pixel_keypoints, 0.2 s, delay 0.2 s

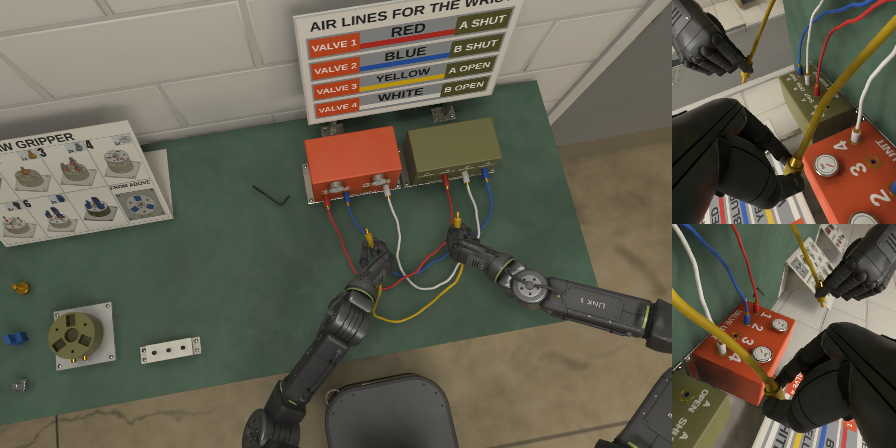R 262 9 1098, -9 -76 64, -100 10 -2, 3, tips 13 28 104, 14 50 106, 6 37 53, -8 36 47, -18 35 43. L 75 41 1089, -24 -73 64, -97 25 -7, 3, tips 12 -28 104, 13 -49 106, 6 -38 52, -9 -36 47, -18 -35 43. Base. Camera 1263, 0 -23 -97

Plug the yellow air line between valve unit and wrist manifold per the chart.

R617541582605484583598485583t506528487i505472485m500500500r500500500l501499501 L549559584534502586541500585t505472486i506529484r500500500l500500500 B500500500
